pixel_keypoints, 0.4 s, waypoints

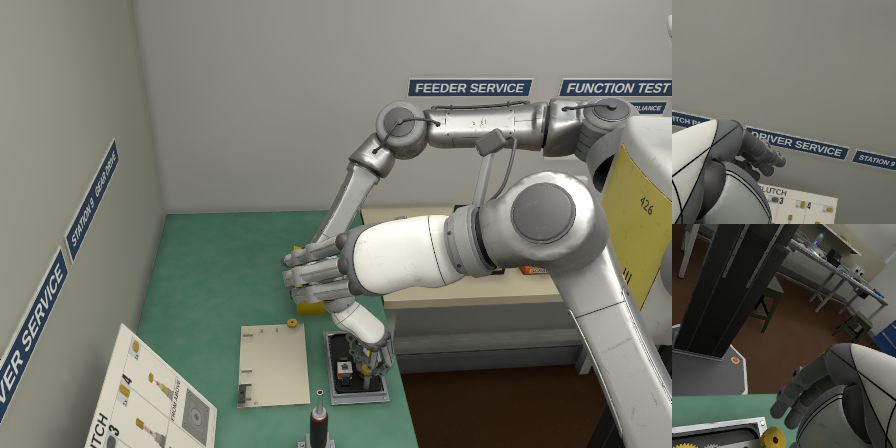R 67 285 1166, -2 84 54, 83 31 -46, 31, tips 15 27 134, 26 74 135, 7 74 136, -11 43 71. L 10 36 625, -35 17 92, 91 -18 38, 104, tips 9 10 133, 25 -112 135, 7 -113 135, -11 -113 131. Camera 1776, 4 -82 -56

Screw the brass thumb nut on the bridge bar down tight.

R533648501520710493541712512t500503500i500498500m500497500r500500500 L557525499556531499456565499
